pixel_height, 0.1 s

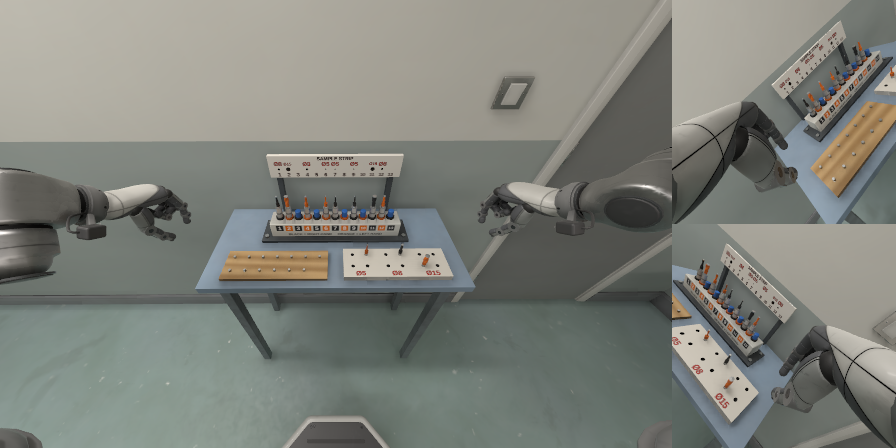R 355 363 381, -6 98 19, -33 -20 92, 10, tips 16 32 134, 17 69 135, 7 47 81, -11 43 71. L -361 362 371, 7 98 20, -33 21 -92, 18, tips 15 -27 134, 17 -75 136, 7 -47 80, -11 -44 71. Base. Head 0 43. Camera 592, 0 69 73, 100 0 0

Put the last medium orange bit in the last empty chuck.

R491224230500499501501t500500500i500500500m500500500r500500500 L177226231500500500501t500500500i500500500m500500500r500500500 E500499
